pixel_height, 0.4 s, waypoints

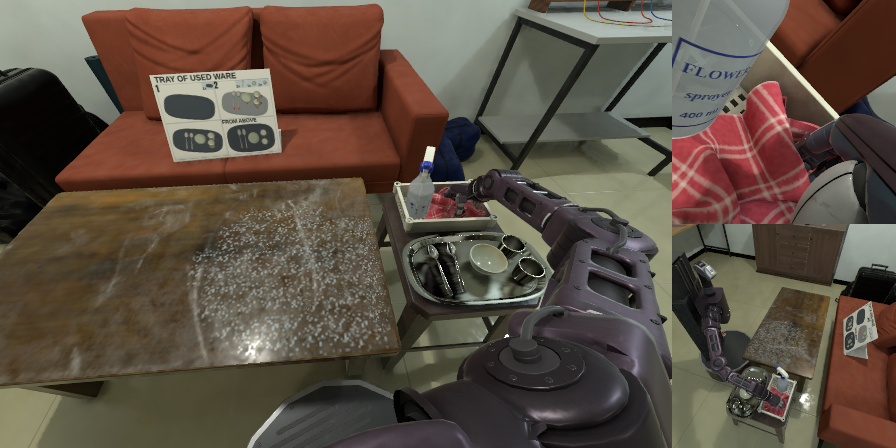R 352 551 545, 0 100 0, -16 0 99, 60, tips 13 7 106, 17 81 107, 4 77 105, -10 79 102, -23 80 90. Base. Head -24 49. Camera 573, 0 75 66, 100 0 0

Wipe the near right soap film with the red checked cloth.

R450208020500500500448t502536491i500476498m500484498r500490500l500491502 B500500500
